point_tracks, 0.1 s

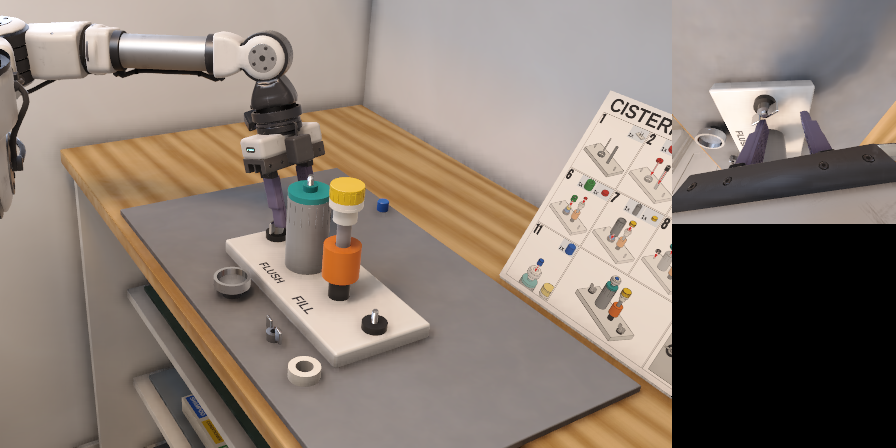R -58 -15 1140, 16 95 27, 71 -30 64, 45. Base. Camera 595, 7 -88 -47
0: (279.3, 129.8, 1.108)
1: (277.0, 219.0, 1.119)
2: (310.9, 205.7, 1.161)
base: (0.000, 0.000, 0.000)

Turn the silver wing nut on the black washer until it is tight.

0: (266.1, 128.7, 1.111)
1: (272.8, 214.2, 1.132)
2: (289.6, 207.9, 1.153)
